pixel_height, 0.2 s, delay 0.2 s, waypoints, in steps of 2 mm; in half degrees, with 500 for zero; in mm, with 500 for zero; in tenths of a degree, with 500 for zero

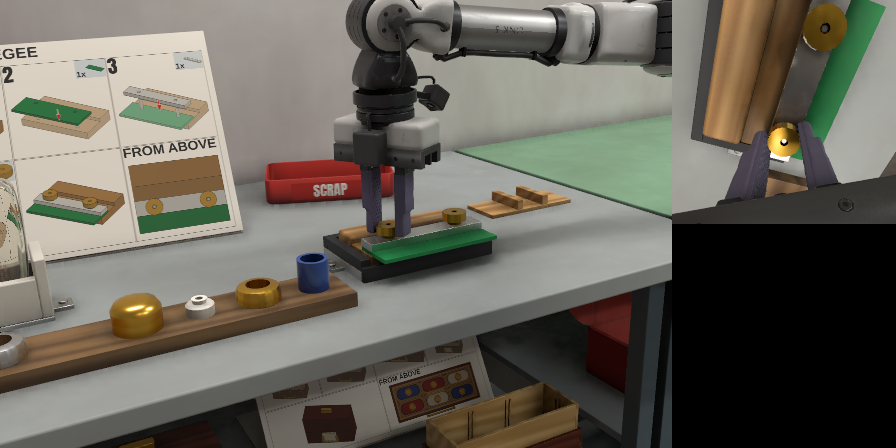R 47 269 824, 0 100 0, 83 0 -56, 27. Base. Camera 1128, -2 31 95, 100 5 0

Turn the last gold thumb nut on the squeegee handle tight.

R387221430500526500510 B500500500
